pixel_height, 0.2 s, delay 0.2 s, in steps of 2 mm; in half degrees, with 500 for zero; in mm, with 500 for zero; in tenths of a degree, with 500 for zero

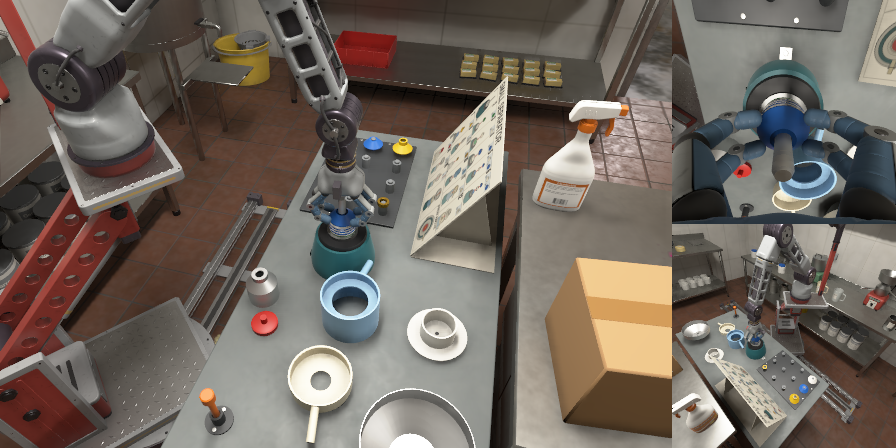R -4 714 722, 1 100 0, 98 -1 -20, 41, tips 19 -29 131, 18 28 131, -18 27 131, -18 -28 130. Base. Camera 1625, -2 71 70, 100 3 0

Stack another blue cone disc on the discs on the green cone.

R342213463500500500515t500492506i500509506m500509506r500491507 B500500500
